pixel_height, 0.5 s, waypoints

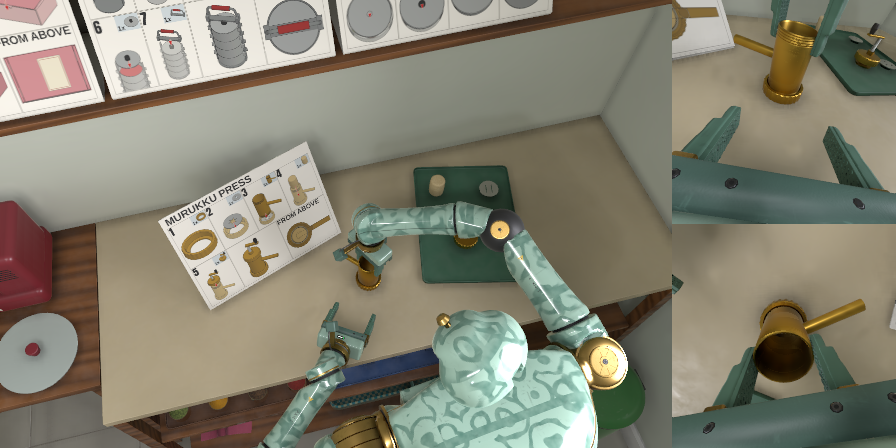R 40 1371 675, 0 100 0, -68 0 73, 54. L -2 1415 555, 33 38 87, 94 -1 -35, 88. Base. Camera 1467, -3 86 50, 100 3 0

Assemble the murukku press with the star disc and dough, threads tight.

R368263096501450501524 L361293035 B500500500
